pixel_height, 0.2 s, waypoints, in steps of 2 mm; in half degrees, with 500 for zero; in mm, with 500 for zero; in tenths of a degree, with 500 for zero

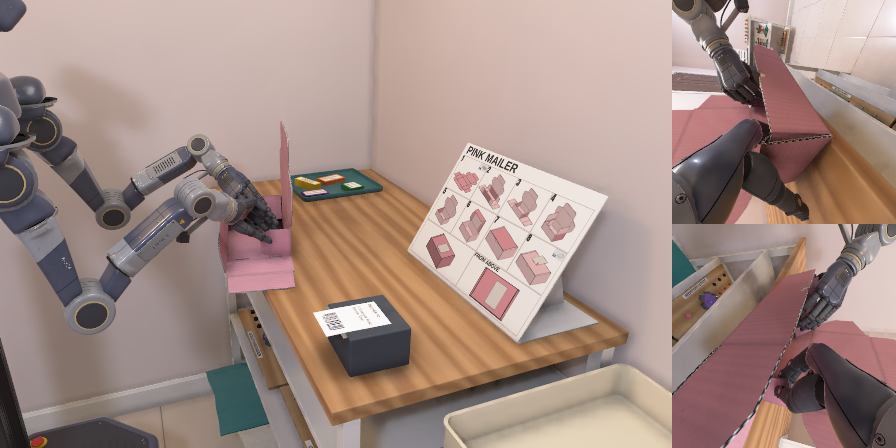R -166 519 1180, 73 67 9, -11 0 99, 0, tips 16 42 123, 21 54 126, 6 53 125, -13 52 121, -28 49 109. L -225 532 1387, 65 74 16, -26 2 97, 96, tips 15 12 123, 21 -106 124, 4 -106 125, -13 -107 122, -28 -104 102. Base. Camera 1419, 0 38 93, 100 0 0

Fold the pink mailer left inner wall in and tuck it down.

R266241445500502502500t505538476i497475487m498489493r501494498l500500500 L255212443500500500500t500500500i500497499m500500500r500499500l500501500
